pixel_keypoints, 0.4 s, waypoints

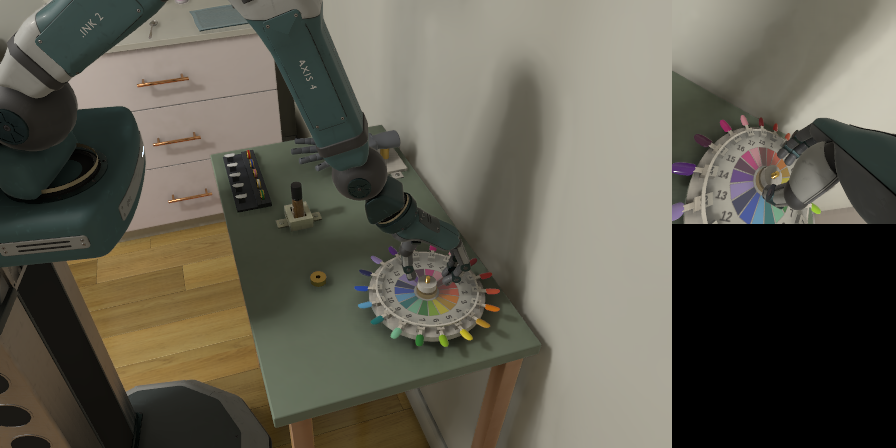R 151 79 908, 2 77 64, 100 1 -5, 40, tips 15 19 124, 21 74 125, 4 74 125. Base. Camera 1517, -2 -77 -64

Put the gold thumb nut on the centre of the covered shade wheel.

R604414431575512437618512437t500500500i500500500m500501500 B500500500
